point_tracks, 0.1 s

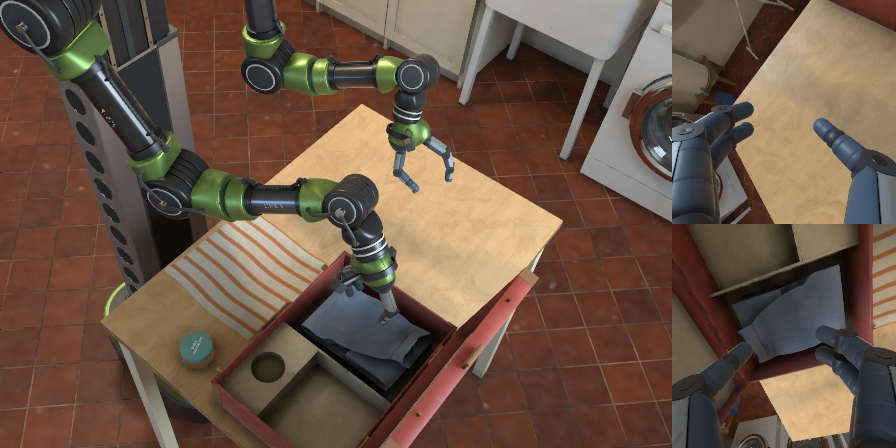R 60 145 1315, -4 62 79, -62 -63 46, 64, tips 0 -41 145, 12 40 147, -12 39 146. L 205 -96 1546, 45 83 33, -88 34 34, 60, tips 0 39 146, 12 -38 147, -12 -39 147. Base. Camera 1323, 5 -62 -79
0: (372.7, 264.4, 1.220)
1: (382.1, 317.1, 1.296)
2: (353.1, 286.1, 1.334)
3: (0.000, -0.041, 0.145)
4: (0.012, 0.040, 0.147)
5: (-0.012, 0.039, 0.146)
10: (406.6, 130.4, 1.506)
11: (412.6, 185.2, 1.560)
12: (446.7, 172.0, 1.532)
13: (0.000, 0.039, 0.146)
14: (0.012, -0.038, 0.147)
15: (-0.012, -0.039, 0.147)
base: (0.000, 0.000, 0.000)

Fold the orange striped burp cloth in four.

0: (373.2, 264.6, 1.221)
1: (382.6, 317.5, 1.296)
2: (353.4, 286.3, 1.335)
3: (0.000, -0.041, 0.146)
4: (0.012, 0.039, 0.147)
5: (-0.012, 0.039, 0.147)
10: (406.9, 130.6, 1.507)
11: (412.9, 185.3, 1.560)
12: (446.8, 172.2, 1.533)
15: (-0.012, -0.038, 0.147)
base: (-0.004, -0.001, 0.000)
